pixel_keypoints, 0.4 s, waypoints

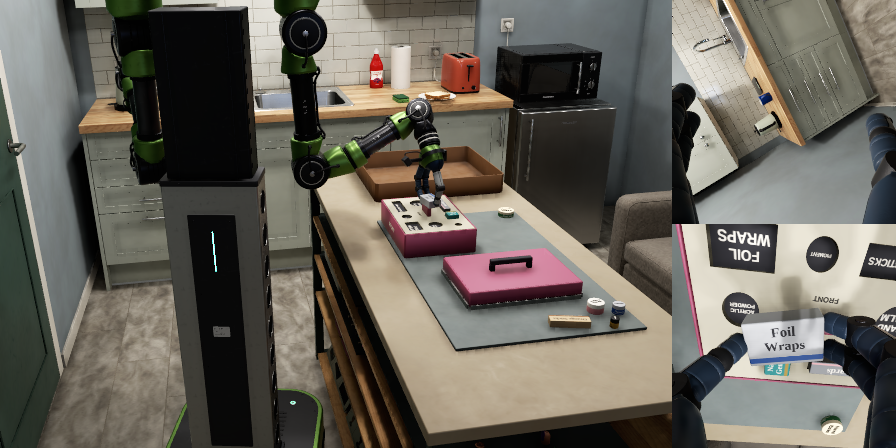R 268 -78 1978, 3 93 38, -36 -34 87, 55, tips 0 -36 145, 12 36 147, -12 36 146. L -626 -388 2362, 16 8 98, -46 89 0, 126, tips 0 75 145, 12 -74 147, -12 -74 147. Base. Camera 827, -2 -93 -38

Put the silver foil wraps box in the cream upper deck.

R576423482579489484573478480t500508499i500493499m500493499 L301315500 B500500500
